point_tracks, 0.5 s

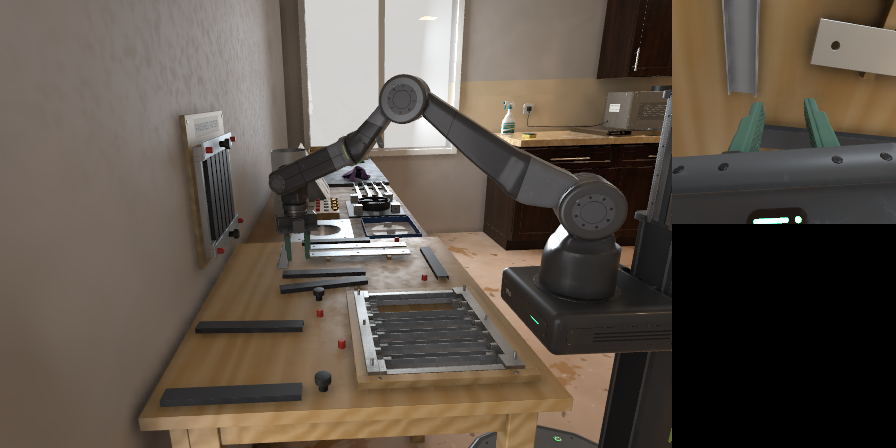R -106 88 1194, 4 96 28, 97 -10 23, 40. Base. Camera 464, -3 -96 -29
0: (294.7, 213.0, 1.160)
1: (286.8, 255.3, 1.187)
2: (307.9, 252.8, 1.201)
base: (0.000, 0.000, 0.000)

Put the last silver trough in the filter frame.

0: (278.6, 210.2, 1.205)
1: (270.9, 250.2, 1.238)
2: (291.5, 249.4, 1.240)
